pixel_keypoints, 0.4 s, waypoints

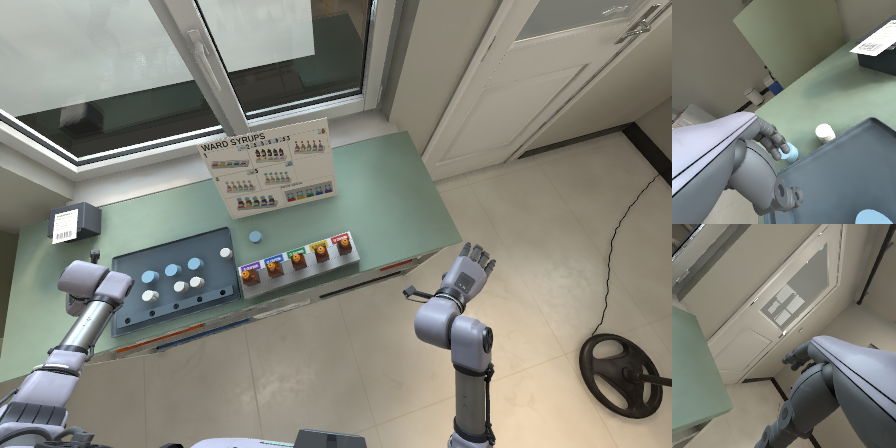R 325 111 677, 42 0 91, 49 -84 -23, 96, tips 15 -12 123, 26 105 124, 5 106 125, -16 106 122, -40 102 103. L -707 223 784, 0 36 93, 93 -34 13, 47, tips 15 -16 125, 23 -78 125, 5 -78 126, -11 -40 66, -27 -38 59. Base. Camera 916, 0 -36 -93

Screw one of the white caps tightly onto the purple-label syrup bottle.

R622571500608586500634534502t500500500 L233600499280602498261612500t500499500i500500500m500500500r500500499l500500500 B576540546
